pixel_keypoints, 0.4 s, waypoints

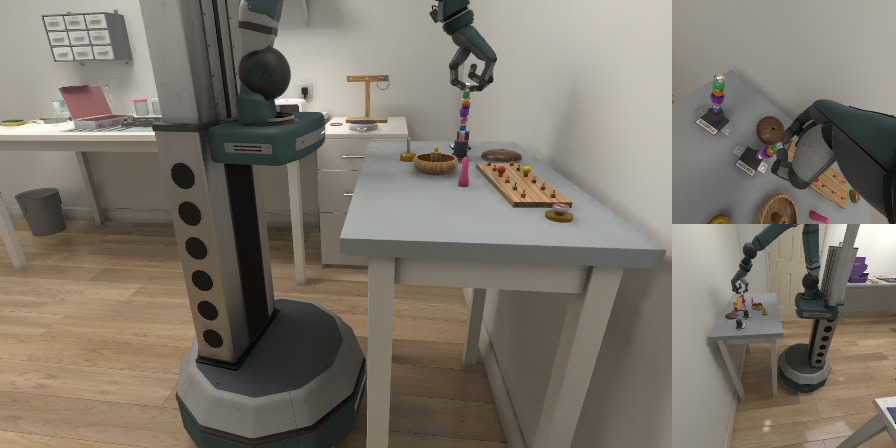R 301 -303 892, -14 87 47, 98 19 -7, 2, tips 15 34 107, 18 57 109, 6 45 63. Base. Camera 1033, -3 -92 -39

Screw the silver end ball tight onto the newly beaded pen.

R645219480625303502632305499t505519488i505480486m500500500 B500500500
